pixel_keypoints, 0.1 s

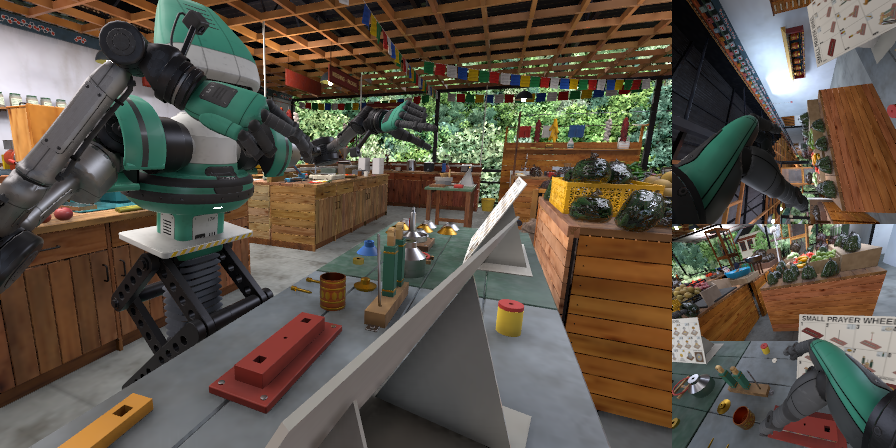R -92 -113 543, 37 55 75, 86 10 -49, 96, tips 15 -12 123, 23 106 124, 6 106 125, -10 40 66, -21 39 60. L 224 -208 841, 87 45 -22, 16 16 97, 72, tips 15 12 123, 15 -106 124, 6 -44 74, -10 -40 66, -21 -39 60. Base. Camera 336, 1 -98 -19

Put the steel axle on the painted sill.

R395292500t500500500i500500500m500500500r500500500l500500500 L548348509579407512588386522t500500500i500500500m500500500r500500500l500500500
